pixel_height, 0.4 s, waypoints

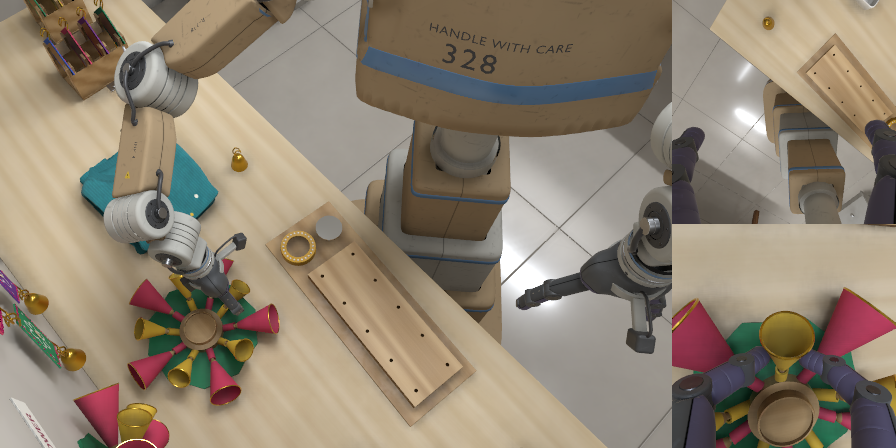R -173 1078 368, 22 97 -5, 58 -18 -80, 22, tips 0 -20 146, 0 19 146. L 315 705 231, 0 100 0, -100 0 9, 126, tips 0 75 146, 0 -74 147. Base. Camera 1130, 2 90 43, 100 -2 0

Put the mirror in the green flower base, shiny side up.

R228296054500500500507t500496500i500504500 L587306426500500500500 B500500500
